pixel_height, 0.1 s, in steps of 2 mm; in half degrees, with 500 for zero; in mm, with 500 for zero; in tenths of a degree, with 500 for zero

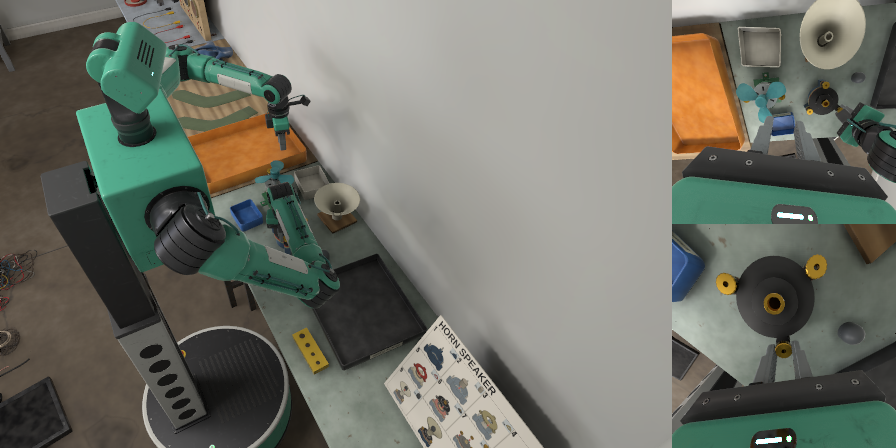R -169 1299 1099, 0 100 1, 100 0 -2, 22. L -180 1062 1315, 0 100 1, 22 1 -98, 31. Base. Camera 2183, 0 75 67, 100 0 0

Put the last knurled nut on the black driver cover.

R286238438500500500478 L281142561500500500500 B500500500
